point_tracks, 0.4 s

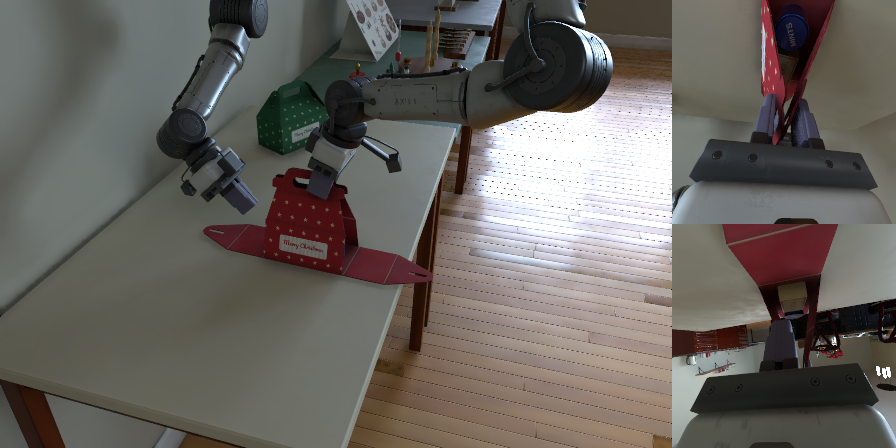R -168 -38 1102, 66 73 19, 34 -51 79, 0. L -25 -69 1036, -32 73 61, -34 51 -79, 22. Base. Camera 1452, 0 -84 -54
0: (201.0, 154.9, 1.079)
1: (243.2, 205.6, 1.094)
2: (248.1, 200.4, 1.110)
10: (343.1, 127.4, 0.963)
11: (316.6, 189.2, 1.019)
12: (325.2, 178.4, 1.053)
base: (0.000, 0.000, 0.000)

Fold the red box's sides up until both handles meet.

0: (211.6, 172.4, 1.110)
1: (253.3, 220.9, 1.123)
2: (258.0, 215.6, 1.139)
10: (343.2, 127.0, 0.963)
11: (318.4, 186.7, 1.025)
12: (323.8, 180.0, 1.046)
